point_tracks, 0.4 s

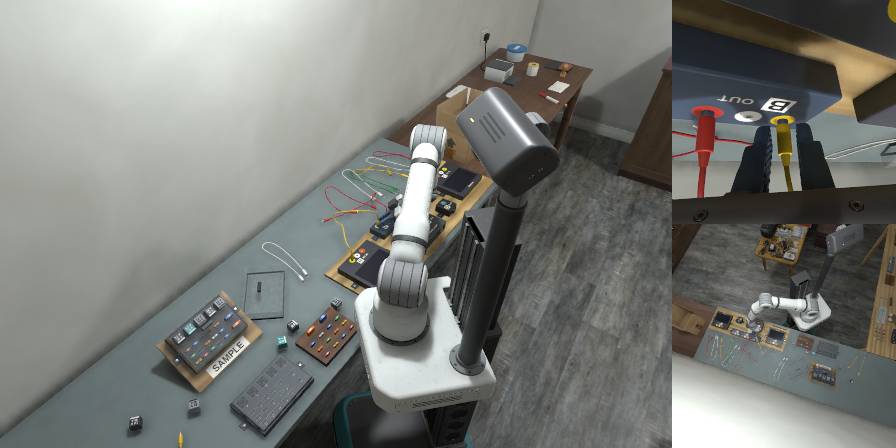R 168 -7 1785, -68 48 56, -14 66 -73, 19. Base. Camera 1279, -4 -73 -68
0: (403.4, 205.4, 1.718)
1: (379.8, 217.9, 1.800)
2: (379.1, 224.6, 1.771)
base: (0.000, 0.000, 0.000)

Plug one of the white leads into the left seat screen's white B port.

0: (410.0, 200.2, 1.692)
1: (386.1, 212.6, 1.776)
2: (385.2, 219.5, 1.748)
